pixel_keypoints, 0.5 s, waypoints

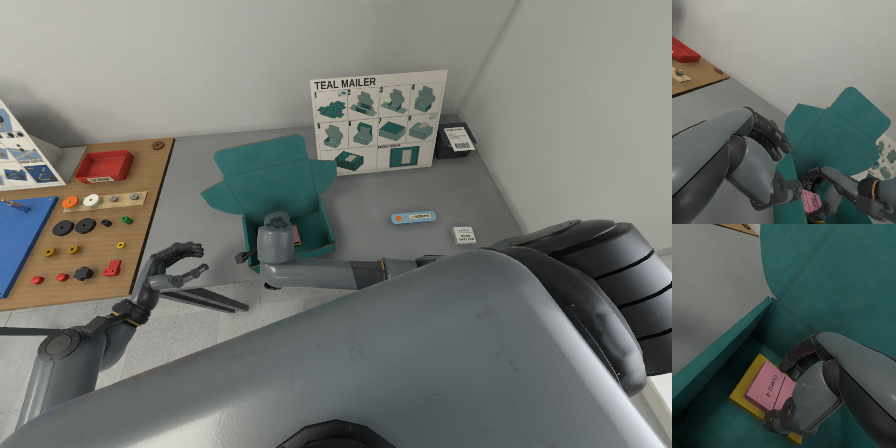R -170 38 684, 1 45 89, -29 -86 43, 50, tips 17 13 124, 27 80 124, 6 80 125, -15 79 120. L -322 81 523, 83 -30 47, 50 77 -40, 36, tips 17 -21 123, 26 -73 125, 6 -73 125, -15 -73 121. Base. Head -20 63. Camera 1458, 0 -45 -89

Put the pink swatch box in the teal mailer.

R433490500446535497442500502t500497500i500503500m500503500r500503500 L298582501365563504359538498t500500500m500500500r500500500 B500500501 E501500
